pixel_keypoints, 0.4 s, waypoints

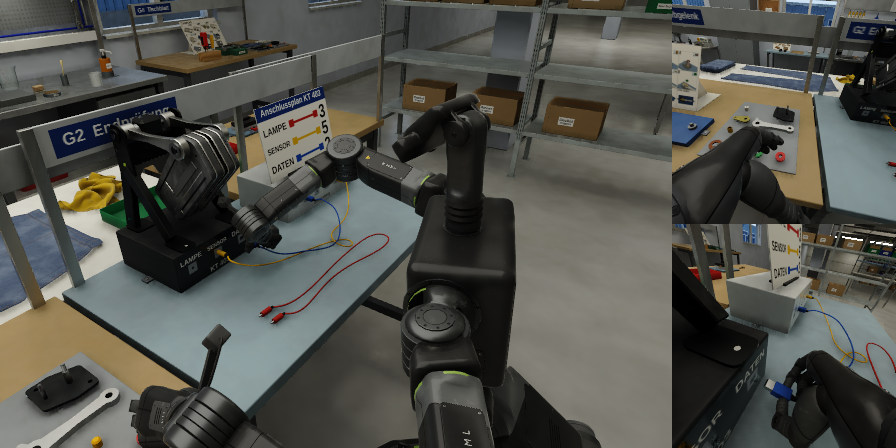R -231 67 1323, -36 64 68, 53 -45 71, 4, tips 18 33 106, 18 59 108, 7 45 62, -10 43 56, -22 42 51. L -224 272 704, 9 34 93, 99 6 -12, 96, tips 15 12 123, 21 -106 124, 4 -106 125, -13 -107 122, -28 -104 102. Base. Camera 757, 0 -87 -50

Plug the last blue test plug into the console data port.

R424492506413534508416530503t500503498i501495497m500500500r500500500l501499501 L317767500390770500318758500t500500500i500500500m500500500 B500500500
